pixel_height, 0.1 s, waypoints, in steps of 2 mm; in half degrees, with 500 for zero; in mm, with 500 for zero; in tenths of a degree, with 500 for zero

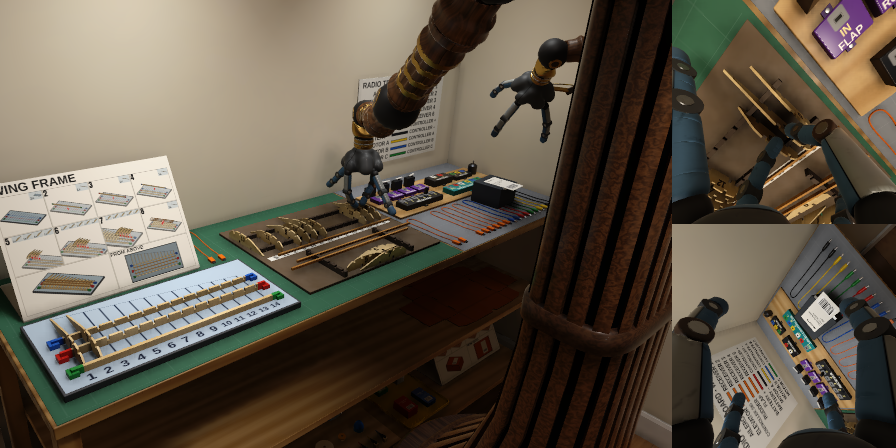R 609 391 1829, -2 77 64, -75 41 -51, 195, tips 0 -110 179, 109 0 179, 0 109 179, -109 0 179. L 109 663 1694, 0 100 0, 75 0 66, 11, tips 0 15 178, 145 0 159, 0 -15 179, -144 0 160. Base. Camera 1483, 2 40 92, 100 -5 0

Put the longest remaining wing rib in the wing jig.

R518115546500500499500t500500500i500500500m500500500r500500500 L358203406500500500499i502500499m500500499r497500497 B500499500
